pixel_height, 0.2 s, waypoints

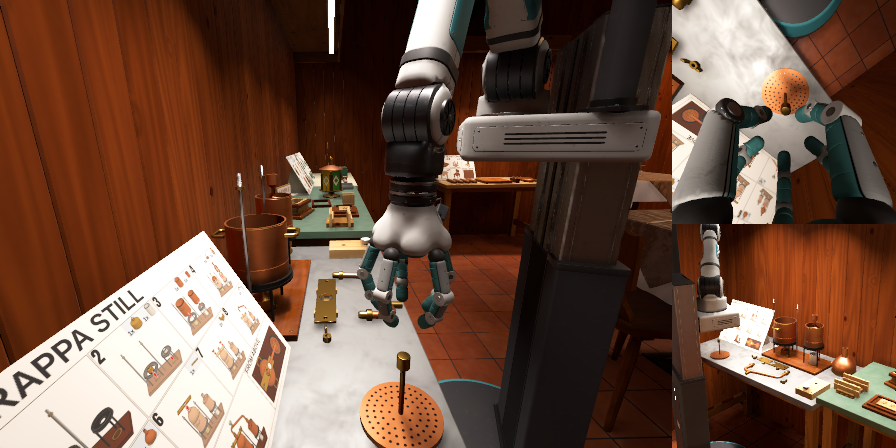R 95 227 386, -1 100 -1, -9 -1 -100, 55, tips 0 -36 146, 33 -10 146, 20 29 146, -21 28 147, -33 -10 146. Base. Camera 425, 0 26 96, 100 2 0

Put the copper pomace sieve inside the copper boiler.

R405314186501499499501t500500500i500500500m500500500r501500499l500500500 B500500500
